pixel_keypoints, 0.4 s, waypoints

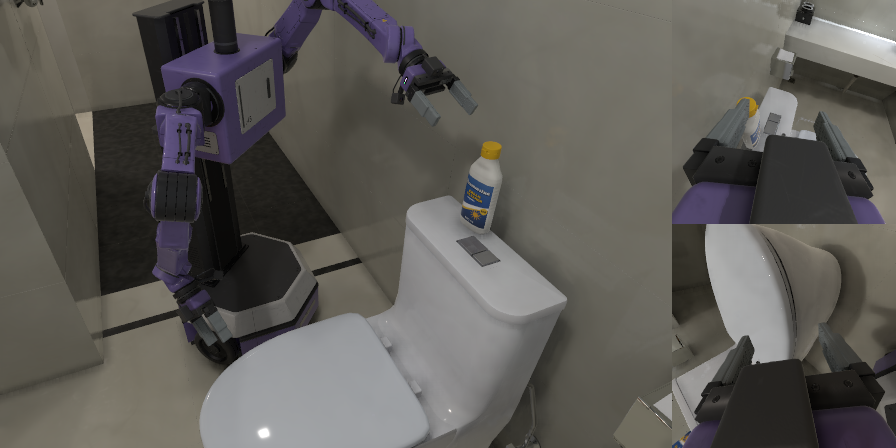R -300 287 1189, 53 85 6, -56 29 78, 94. L 239 -230 965, 49 80 -35, -84 32 -44, 94. Camera 1428, 1 -80 -60

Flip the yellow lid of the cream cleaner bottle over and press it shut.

done
